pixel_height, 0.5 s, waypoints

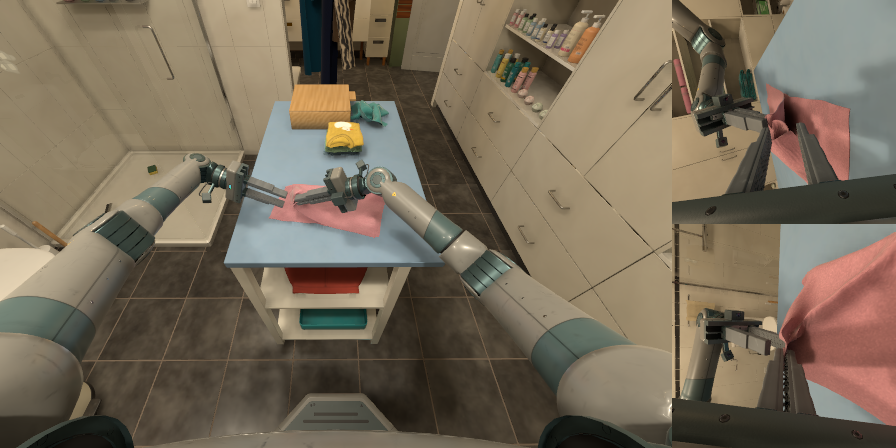R -110 561 564, -89 42 17, 40 91 -10, 3. L -170 571 578, 93 36 -13, -35 93 5, 36. Base. Head 0 50. Camera 638, 0 77 64, 100 0 0

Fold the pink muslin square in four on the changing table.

R299199077500500500501 L287199061500500500500 B500500500 E499500
